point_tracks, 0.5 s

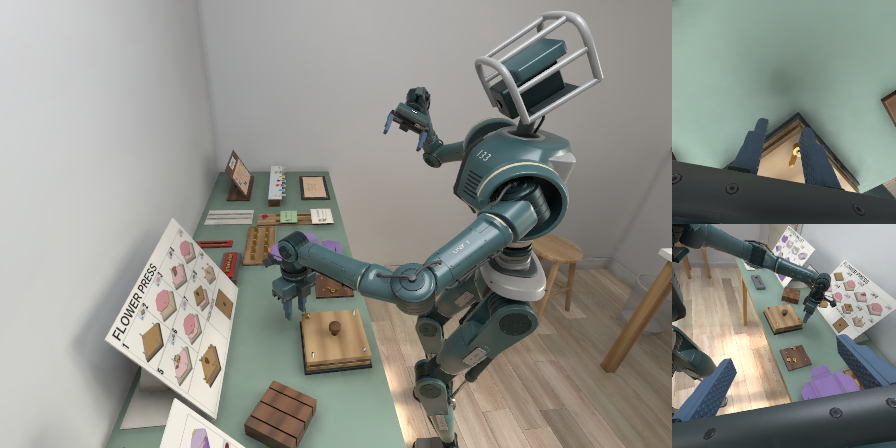R 216 -275 1127, -34 81 -48, -89 -43 -11, 110. L -110 235 946, -4 87 50, 69 -34 64, 35. Base. Camera 754, 5 -86 -51
0: (410.7, 112.8, 1.184)
1: (419.6, 146.7, 1.134)
2: (384.3, 128.1, 1.120)
10: (293.6, 274.7, 0.886)
11: (302.0, 304.9, 0.964)
12: (286.4, 315.0, 0.929)
base: (0.000, 0.000, 0.000)

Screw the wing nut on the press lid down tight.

0: (410.9, 112.8, 1.184)
1: (419.8, 146.7, 1.134)
2: (384.5, 128.1, 1.119)
10: (307.2, 276.4, 0.889)
11: (312.6, 305.3, 0.971)
12: (301.0, 317.7, 0.928)
